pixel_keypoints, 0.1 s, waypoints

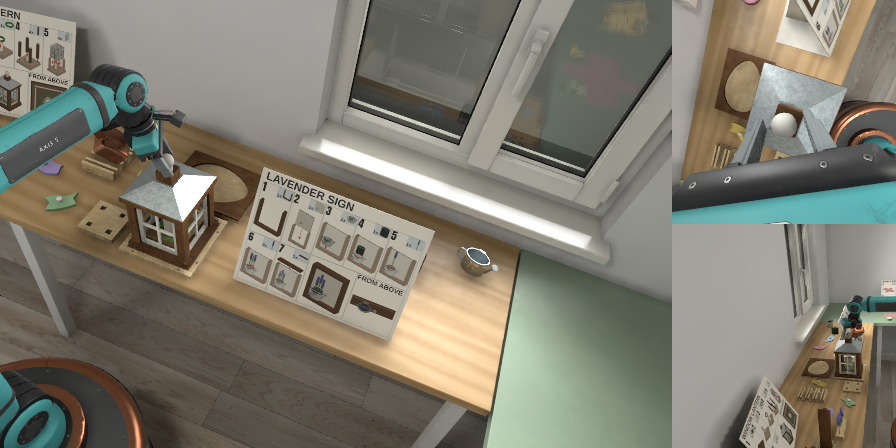R -379 -140 1253, 16 53 84, 17 82 -55, 52. Base. Camera 1953, 15 -63 -76

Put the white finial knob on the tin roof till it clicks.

R305335480330373482330409481 B500501500
